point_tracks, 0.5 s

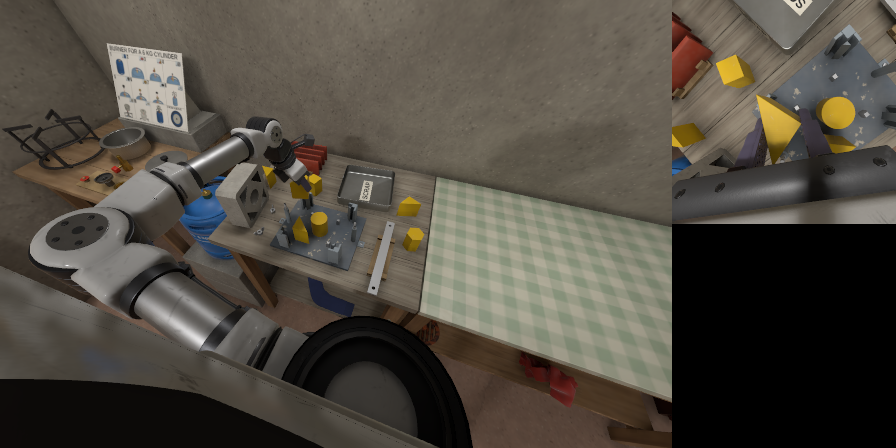R -105 -128 715, 27 37 89, 68 59 -44, 37. Base. Camera 1431, 0 -62 -79
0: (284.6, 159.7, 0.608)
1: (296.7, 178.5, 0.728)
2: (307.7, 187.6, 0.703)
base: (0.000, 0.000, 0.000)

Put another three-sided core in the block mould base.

0: (304.7, 190.9, 0.549)
1: (321.6, 211.6, 0.655)
2: (324.6, 216.3, 0.644)
